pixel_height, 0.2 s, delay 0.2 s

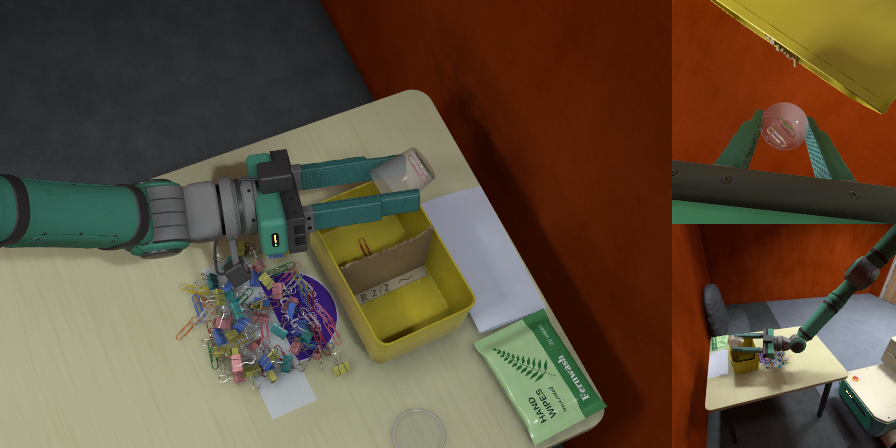R 146 1069 602, 98 -3 19, -16 42 90, 56. Camera 1224, 6 89 46, 100 -7 0

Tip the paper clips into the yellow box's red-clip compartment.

R401183154509505499497
